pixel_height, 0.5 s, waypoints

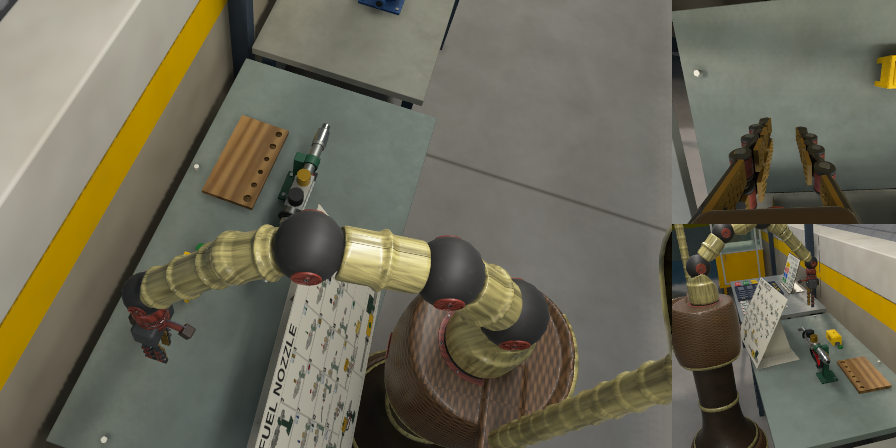R -273 1365 361, -3 99 -11, 30 11 95, 28. Base. Camera 1556, 8 89 45, 100 -9 0

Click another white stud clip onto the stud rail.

R111420093513462520500 B500500500
